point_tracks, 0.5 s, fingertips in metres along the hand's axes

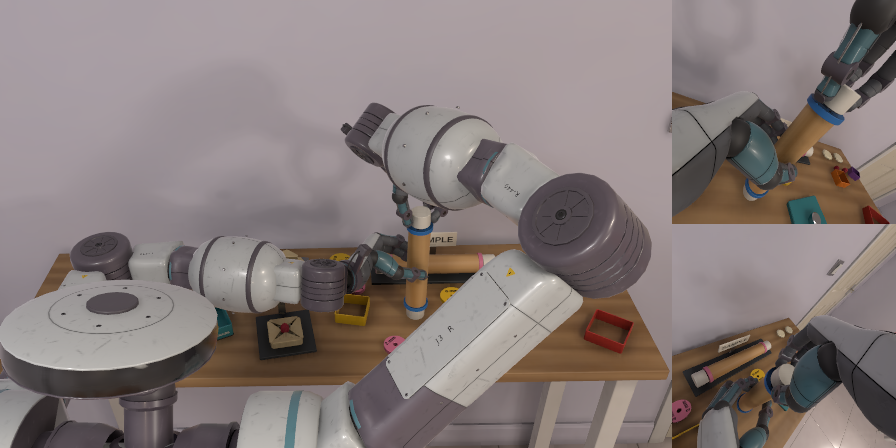R 166 -19 1275, 3 80 60, 88 -31 37, 30, tips 22 32 153, 34 81 155, 8 83 154. L 166 85 1351, 90 26 36, 15 59 -79, 36, tips 22 -29 153, 34 -85 154, 9 -86 154. Camera 1015, -3 -81 -59
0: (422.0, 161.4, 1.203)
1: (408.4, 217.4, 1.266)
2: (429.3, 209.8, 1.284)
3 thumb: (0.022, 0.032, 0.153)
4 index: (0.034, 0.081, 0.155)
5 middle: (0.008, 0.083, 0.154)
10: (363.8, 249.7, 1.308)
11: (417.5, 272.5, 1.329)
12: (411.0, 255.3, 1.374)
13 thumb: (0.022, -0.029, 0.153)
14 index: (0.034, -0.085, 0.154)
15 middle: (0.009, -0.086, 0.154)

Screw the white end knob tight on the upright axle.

0: (422.5, 161.5, 1.204)
1: (408.6, 218.3, 1.264)
2: (430.0, 209.0, 1.287)
3 thumb: (0.022, 0.029, 0.153)
4 index: (0.034, 0.084, 0.155)
5 middle: (0.008, 0.086, 0.154)
10: (364.1, 250.6, 1.311)
11: (416.7, 271.1, 1.338)
12: (411.9, 258.5, 1.371)
13 thumb: (0.023, -0.066, 0.141)
14 index: (0.032, -0.066, 0.149)
15 middle: (0.009, -0.068, 0.148)
